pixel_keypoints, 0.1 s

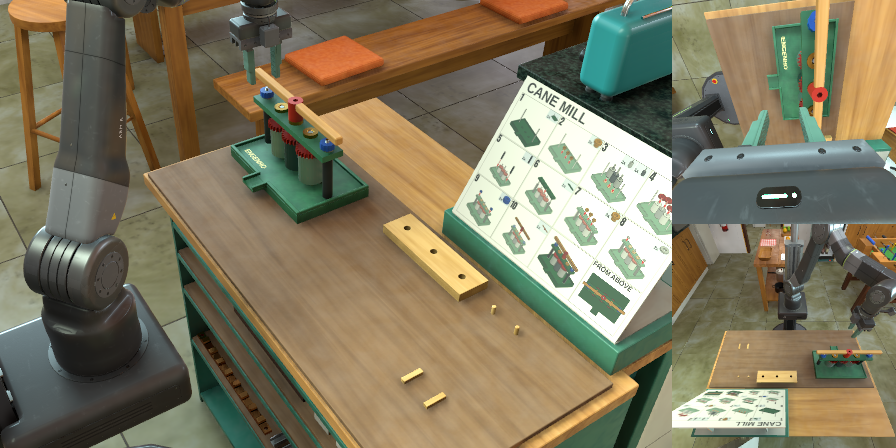R -144 -297 1530, -1 78 63, 84 -33 42, 44. Base. Camera 1019, 1 -78 -63

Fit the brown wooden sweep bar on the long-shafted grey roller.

done
